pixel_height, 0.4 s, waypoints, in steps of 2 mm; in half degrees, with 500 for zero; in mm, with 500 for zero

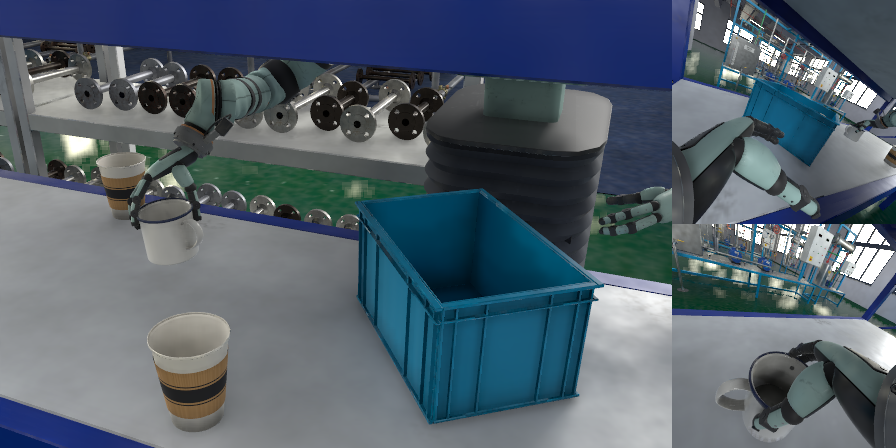R -261 426 960, 14 90 -42, -95 0 -31, 79, tips 13 -2 104, 19 91 101, 2 87 105. L 415 405 933, -85 33 41, 43 0 90, 81, tips 13 10 103, 18 -89 104, 3 -89 105. Camera 1187, 0 41 91, 100 0 0

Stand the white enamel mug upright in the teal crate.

R169215382500500500485t499523500i498485504m503481500 L609211391m500500500
